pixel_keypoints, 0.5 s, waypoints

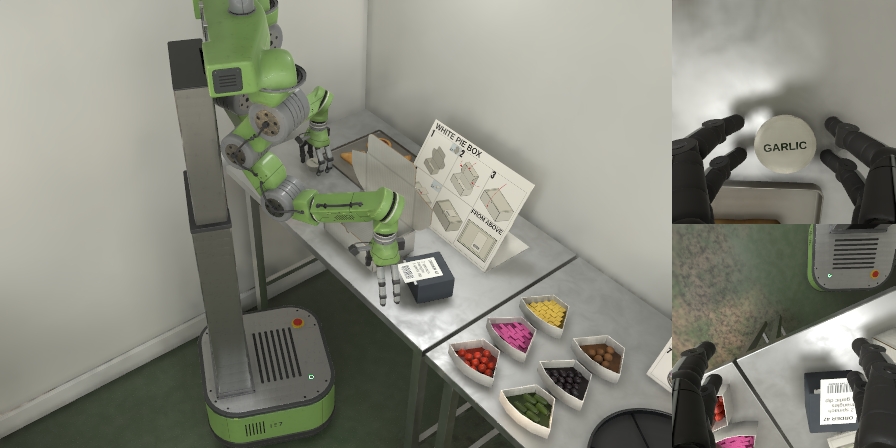R 121 147 1951, 0 76 66, -22 -64 74, 126, tips 18 -74 147, 18 74 147, -18 74 147, -18 -74 147. L -73 -208 2597, -8 79 61, -60 -52 60, 77, tips 18 47 147, 18 -46 147, -18 -46 147, -18 46 147. Base. Camera 1562, 0 -76 -66

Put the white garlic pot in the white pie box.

R547532500 L480366500471402498484418502t500491499i500510500m500510500r500490500
